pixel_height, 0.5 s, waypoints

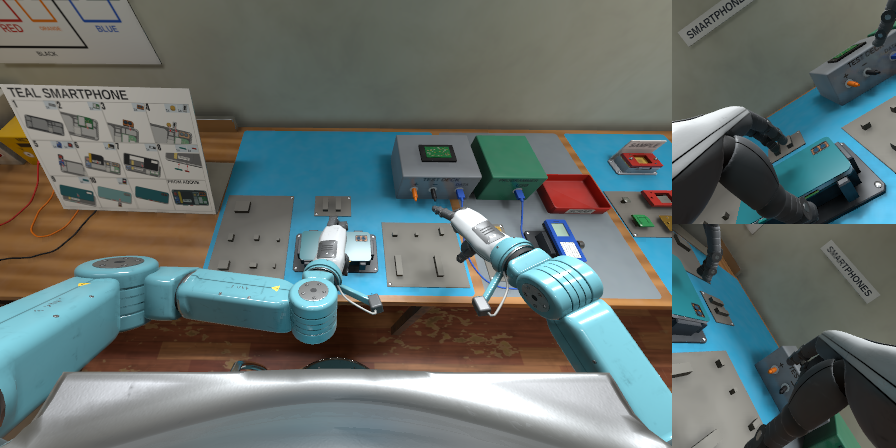R 239 481 277, -1 91 42, -41 -39 83, 71, tips 15 -12 123, 16 105 124, 6 44 74. L 16 515 257, 20 92 34, 6 34 -94, 78, tips 15 0 124, 21 -93 126, 4 -93 126. Base. Head 0 58. Camera 587, 0 85 53, 100 0 0

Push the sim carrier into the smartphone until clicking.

R447232105500500500499t500500500i500500500m500500500 L298229127506513513518t500512499i500488499m500487500 B500500500 E500499
